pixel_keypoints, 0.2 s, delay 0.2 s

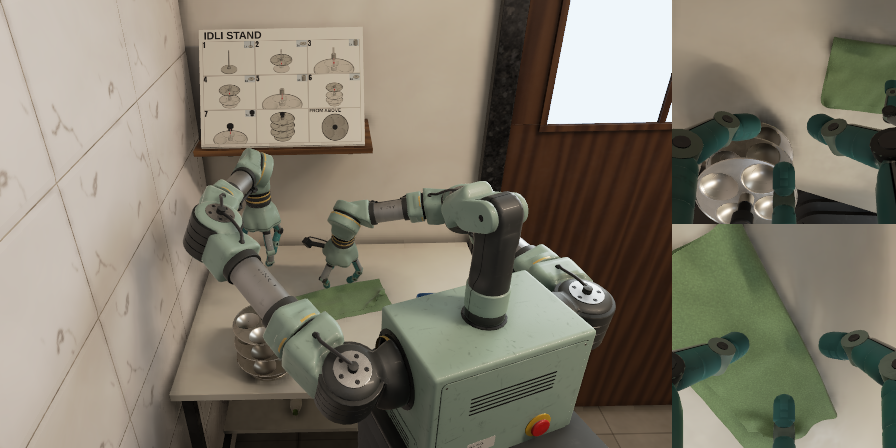R 0 143 1491, -11 67 73, 64 -52 57, 58, tips 0 -37 147, 32 19 147, -32 19 147. L -175 77 1342, 3 86 52, 58 -44 69, 40, tips 0 28 146, 24 -14 147, -24 -14 146. Base. Camera 959, -2 -86 -51

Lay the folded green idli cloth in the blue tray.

R501535499486590499505562503t500500500i500500500m500500500 L420477497433531498414549496t500500501i500500500m500500501 B500500500
